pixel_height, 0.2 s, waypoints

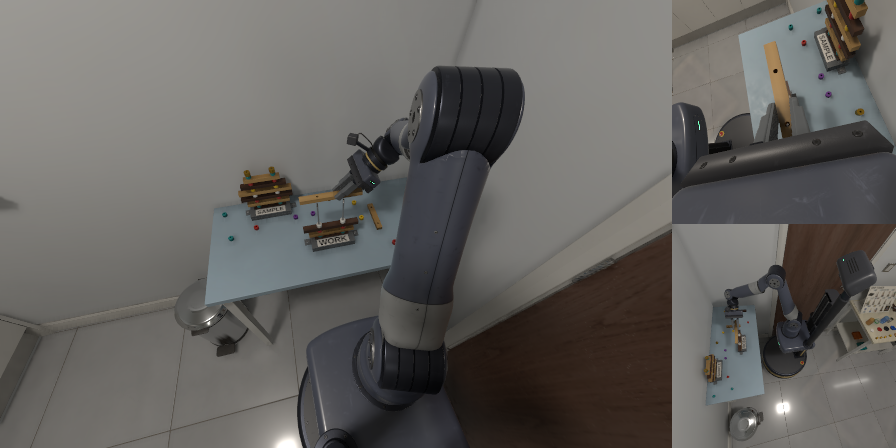R 8 500 496, -69 71 -14, -21 -1 98, 19. Base. Head -14 53. Camera 719, 0 79 61, 100 0 0

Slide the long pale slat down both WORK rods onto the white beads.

R336193215499498501481 B500500500
